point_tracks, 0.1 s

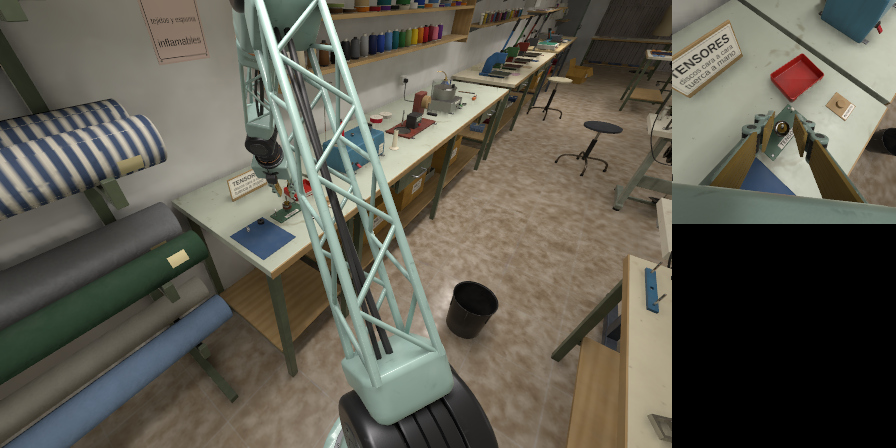R -204 -131 1154, 4 36 93, 100 6 -7, 39. Camera 1607, 0 -78 -62
0: (277.6, 175.0, 1.043)
1: (277.2, 190.0, 1.156)
2: (291.5, 190.8, 1.153)

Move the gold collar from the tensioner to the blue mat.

0: (277.9, 181.3, 1.057)
1: (277.7, 195.3, 1.172)
2: (291.8, 196.0, 1.167)
